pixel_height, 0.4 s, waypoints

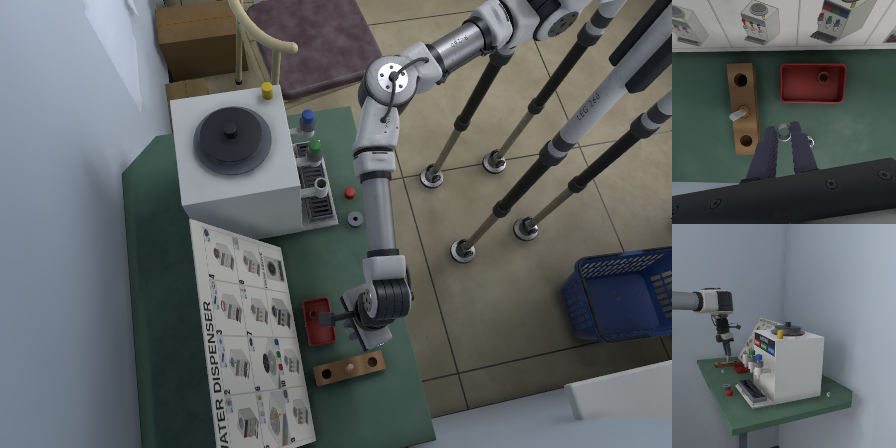R 83 1029 158, -18 98 -7, -42 -1 91, 17. Base. Camera 1121, 5 94 35, 100 -5 0

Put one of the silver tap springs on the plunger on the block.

R352363098499496501492 B500500500
